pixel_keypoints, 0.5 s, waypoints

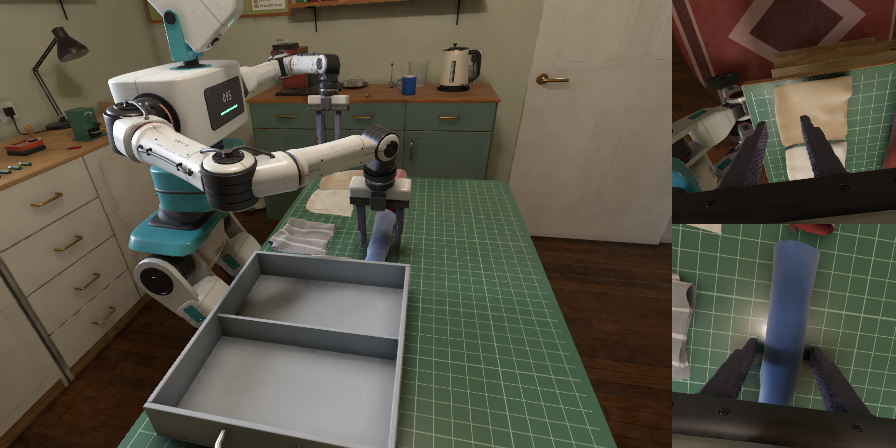R 109 37 896, 9 76 64, 97 8 -22, 72. L -23 -261 1251, 1 95 32, 97 7 -22, 45. Base. Camera 508, -5 -86 -50

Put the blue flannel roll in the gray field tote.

R543466503526522502560527504 L492329500 B500500500
